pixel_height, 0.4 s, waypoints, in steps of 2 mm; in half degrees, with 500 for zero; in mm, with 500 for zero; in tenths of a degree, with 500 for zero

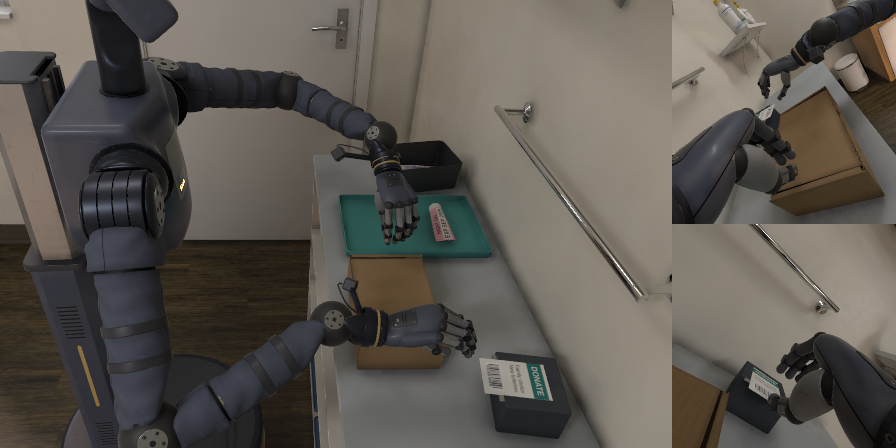R 250 703 630, 75 67 -1, 67 -75 1, 28, tips 15 25 124, 21 68 125, 4 69 125, -12 69 122, -28 71 109. L 157 691 908, 8 94 -34, -21 35 91, 4, tips 15 -33 124, 21 -53 126, 4 -52 126, -13 -54 122, -27 -56 109. Base. Camera 1611, 4 59 81, 100 -6 0

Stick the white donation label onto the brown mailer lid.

R457361440500510471501t500500500i500500500m500500500l500500500 L388236460500500500496t500491500i500501500m500501500r500502500l500502500 B500500500
